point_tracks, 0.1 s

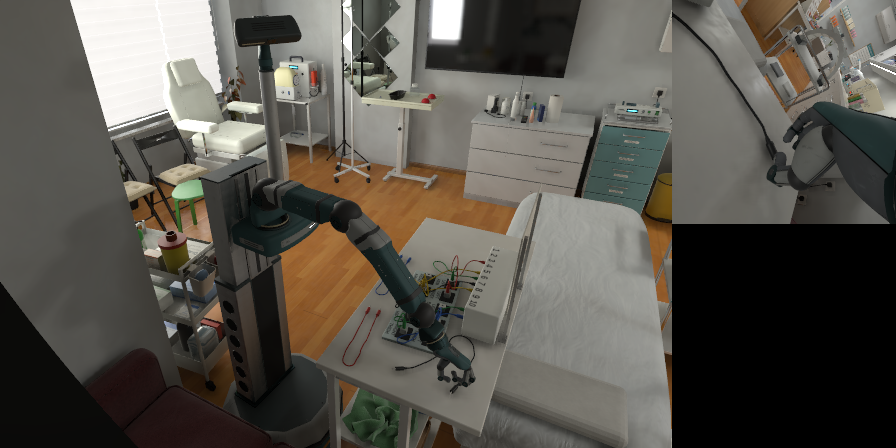R 344 472 1263, -5 96 28, 92 16 -36, 10, tips 17 29 105, 18 64 107, 6 43 72. Base. Camera 1915, -3 -87 -49
0: (458.1, 348.6, 1.230)
1: (447.5, 383.1, 1.269)
2: (457.9, 386.1, 1.258)
3: (0.017, 0.029, 0.105)
4: (0.018, 0.064, 0.107)
5: (0.006, 0.043, 0.072)
base: (0.000, 0.000, 0.000)

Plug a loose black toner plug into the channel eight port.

0: (456.6, 342.9, 1.244)
1: (448.2, 382.0, 1.260)
2: (459.1, 383.5, 1.253)
3: (0.017, 0.028, 0.106)
4: (0.018, 0.065, 0.107)
5: (0.006, 0.043, 0.074)
